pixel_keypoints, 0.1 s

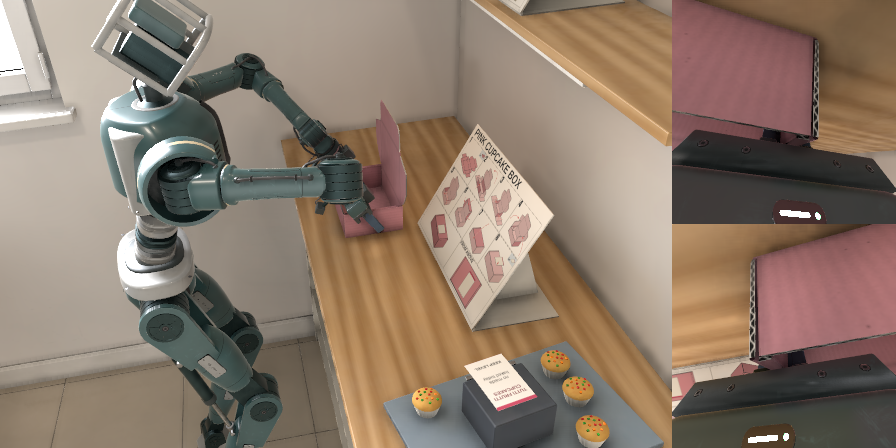R 106 3 1730, 60 61 52, -18 -53 83, 9. L 66 -118 1915, 62 59 52, -18 -53 83, 9. Base. Camera 984, -7 -83 -55

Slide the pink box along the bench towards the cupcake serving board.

R514459500543507502540500498 L497398500522436498524441501 B500500500
